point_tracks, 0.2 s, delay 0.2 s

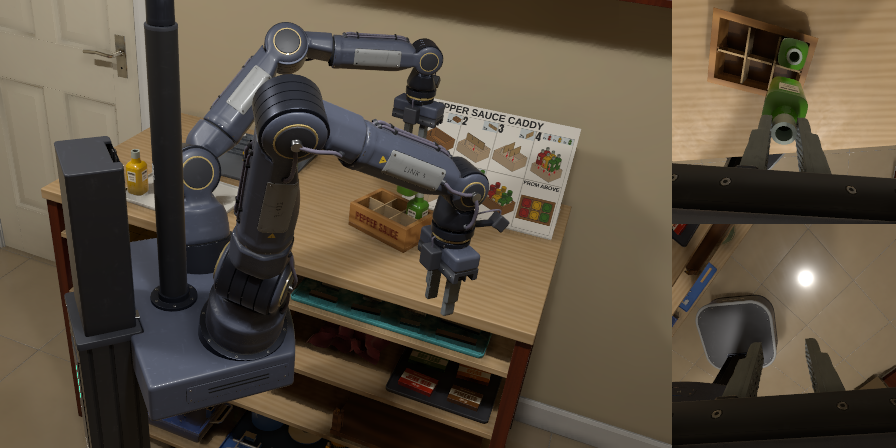R 177 129 1234, -7 86 50, 42 48 -77, 40. L 184 -181 1722, -7 86 50, 84 32 -44, 22. Base. Camera 962, 7 -86 -50
0: (449.5, 239.0, 1.174)
1: (429.5, 288.9, 1.257)
2: (448.2, 308.7, 1.211)
10: (418.7, 99.6, 1.662)
11: (420.1, 149.7, 1.713)
12: (404.4, 144.8, 1.732)
base: (0.000, 0.000, 0.000)

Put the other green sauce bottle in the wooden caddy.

10: (416.4, 119.8, 1.684)
11: (413.5, 167.2, 1.741)
12: (406.2, 164.7, 1.749)
